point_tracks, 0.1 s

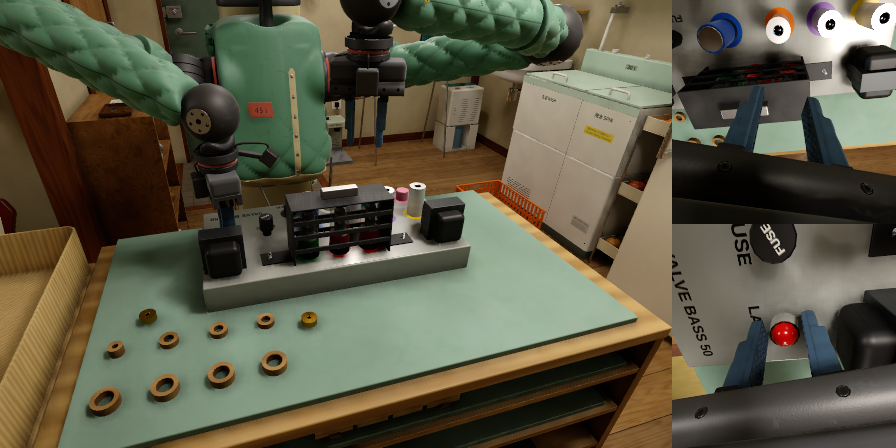R -192 11 737, 0 86 51, 40 47 -79, 32. L 47 -140 672, -1 86 51, 100 4 -6, 35. Base. Camera 470, 0 -86 -51
0: (217.7, 166.4, 0.675)
1: (224.5, 222.1, 0.757)
2: (230.0, 236.1, 0.716)
10: (367.1, 58.7, 0.611)
11: (380.6, 137.6, 0.671)
12: (347.0, 136.6, 0.674)
base: (0.000, 0.000, 0.000)

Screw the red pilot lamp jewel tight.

0: (216.6, 167.7, 0.675)
1: (217.6, 224.0, 0.754)
2: (235.5, 236.3, 0.719)
10: (366.3, 59.2, 0.610)
11: (380.0, 138.0, 0.670)
12: (346.4, 137.1, 0.673)
